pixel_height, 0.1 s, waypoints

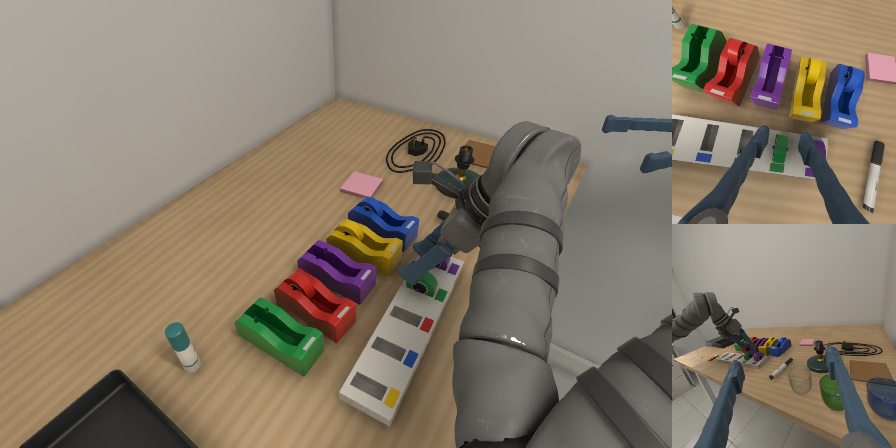R 503 381 625, -100 7 5, 5 2 100, 124. L 116 482 447, -40 88 24, 50 0 87, 46. Camera 562, -2 66 75, 100 3 0

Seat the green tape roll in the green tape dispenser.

R628141181 L415267062500501502500
